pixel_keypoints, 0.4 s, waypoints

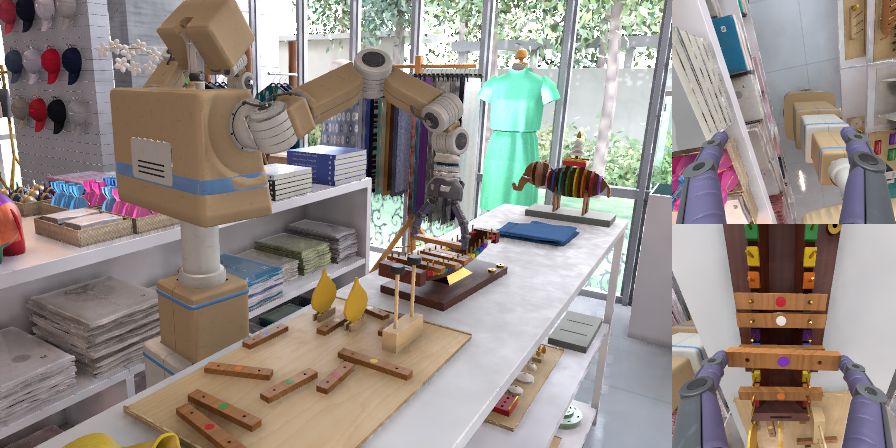R 250 34 1330, -8 98 18, 74 17 -65, 124, tips 0 -71 146, 0 70 147. L -303 -221 1798, -1 97 25, 72 18 -67, 126, tips 0 75 146, 0 -74 147. Base. Camera 498, 1 -97 -25

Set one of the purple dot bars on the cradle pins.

R607454510579519506625535516t500518504i500473504 L406343500 B500500500
